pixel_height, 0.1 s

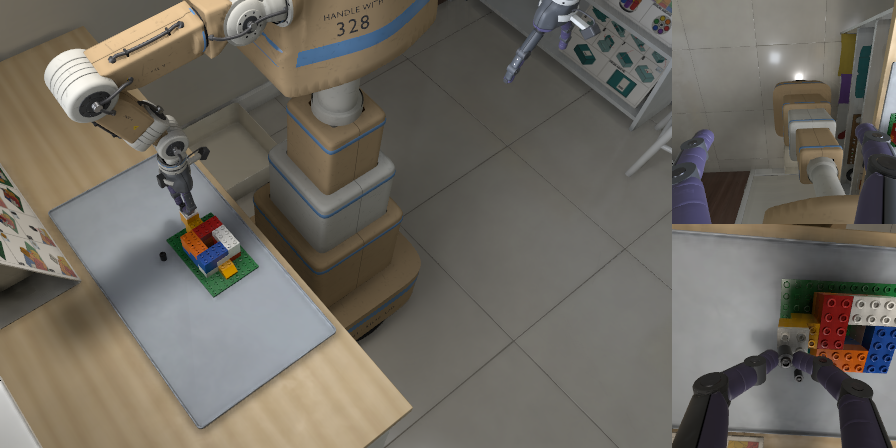R -269 1341 908, 0 100 1, 65 1 -76, 10, tips 0 -12 146, 0 14 146. L 428 920 974, 0 100 0, -78 0 -62, 126, tips 0 75 146, 0 -74 147. Base. Camera 1458, 5 84 54, 100 -6 0

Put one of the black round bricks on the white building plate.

R181204115500500500490t500511495i500484494 L537058538 B500500500
